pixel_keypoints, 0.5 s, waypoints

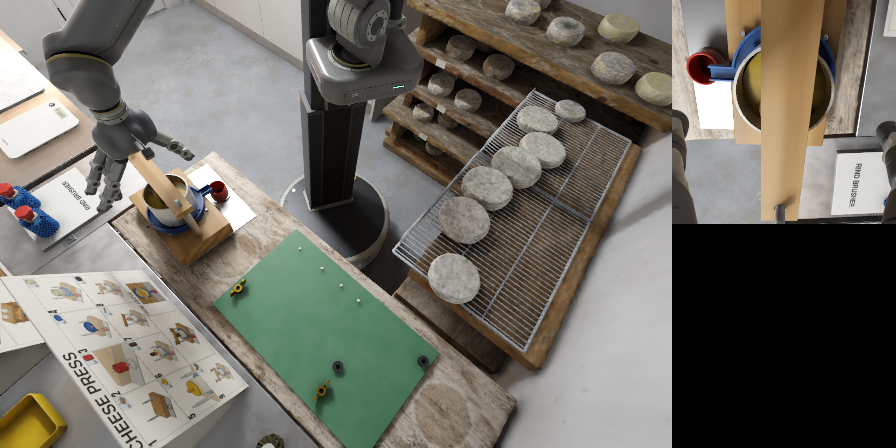R -434 -121 778, -6 50 86, -72 58 -39, 152, tips 0 -92 176, 30 125 157, 0 90 178, -30 124 157. Base. Camera 856, 5 -48 -88

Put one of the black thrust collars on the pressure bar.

R322397458372428456314478468t500517499i500499501m500478499r500500500 B500500500
